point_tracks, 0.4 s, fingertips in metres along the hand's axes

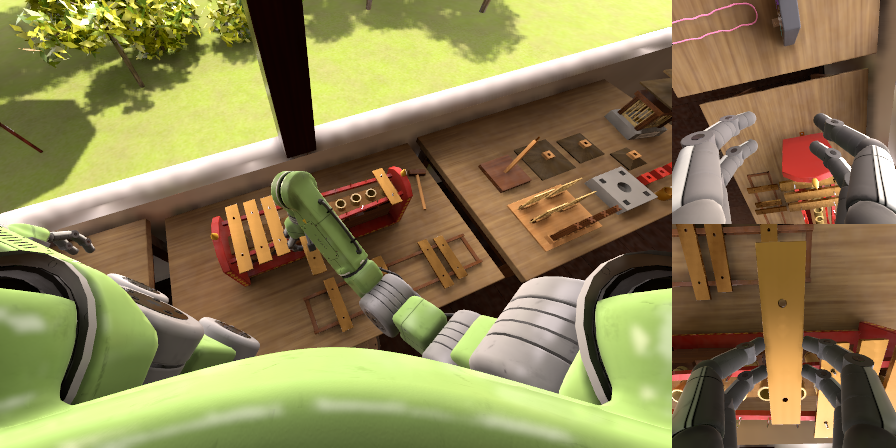R -85 47 726, 0 46 89, -93 33 -17, 37, tips 18 -26 146, 18 26 146, -18 26 146, -18 -26 146. L -598 96 553, -1 45 89, -15 -88 45, 64, tips 18 40 147, 18 -39 146, -18 -39 146, -18 40 146. Base. Head 0 63. Camera 924, 0 -45 -89
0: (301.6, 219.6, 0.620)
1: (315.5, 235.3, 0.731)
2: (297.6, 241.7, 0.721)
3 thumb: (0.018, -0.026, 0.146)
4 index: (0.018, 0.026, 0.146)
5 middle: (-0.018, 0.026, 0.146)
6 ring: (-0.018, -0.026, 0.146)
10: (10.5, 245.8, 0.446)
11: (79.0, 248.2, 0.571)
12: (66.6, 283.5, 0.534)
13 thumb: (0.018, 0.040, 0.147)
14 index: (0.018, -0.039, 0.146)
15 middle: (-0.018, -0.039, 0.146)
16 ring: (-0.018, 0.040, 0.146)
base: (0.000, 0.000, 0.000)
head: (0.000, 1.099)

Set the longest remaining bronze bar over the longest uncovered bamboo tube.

0: (286.1, 195.2, 0.664)
1: (299.0, 214.0, 0.774)
2: (286.5, 218.2, 0.767)
3 thumb: (0.018, -0.012, 0.141)
4 index: (0.018, 0.006, 0.139)
5 middle: (-0.018, 0.007, 0.140)
6 ring: (-0.018, -0.007, 0.140)
10: (10.4, 246.0, 0.445)
11: (79.0, 248.3, 0.571)
12: (66.5, 283.7, 0.534)
13 thumb: (0.018, 0.041, 0.147)
14 index: (0.018, -0.040, 0.147)
15 middle: (-0.018, -0.040, 0.147)
16 ring: (-0.018, 0.040, 0.147)
